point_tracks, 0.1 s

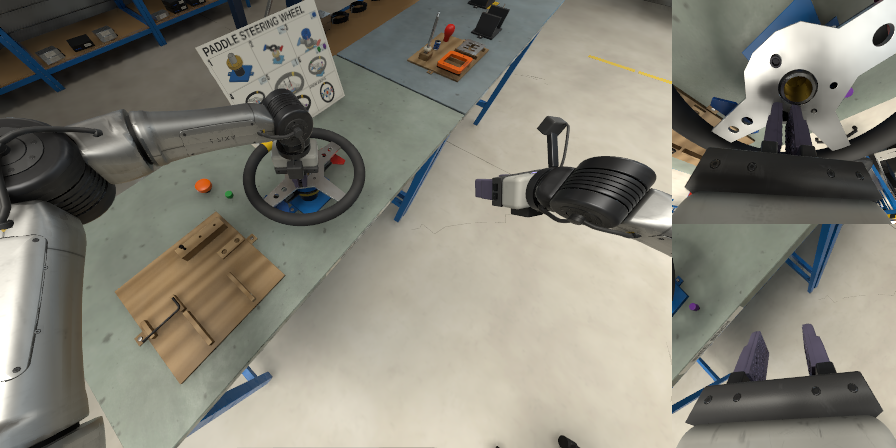R 329 -79 469, -13 -22 97, 98 -18 9, 44. L -88 -114 561, 0 45 89, 100 -4 2, 9. Base. Head 0 63. Camera 565, 0 -45 -89
0: (554.1, 189.3, 0.353)
1: (478.3, 187.7, 0.466)
2: (506.2, 182.5, 0.472)
10: (291.8, 140.2, 0.454)
11: (305.5, 177.4, 0.562)
12: (294.1, 177.8, 0.561)
base: (0.000, 0.000, 0.000)
head: (-0.001, 1.099)

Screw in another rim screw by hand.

0: (554.1, 188.9, 0.353)
1: (478.3, 187.4, 0.466)
2: (506.2, 182.2, 0.472)
10: (292.1, 139.5, 0.454)
11: (303.6, 178.6, 0.559)
12: (296.8, 175.6, 0.563)
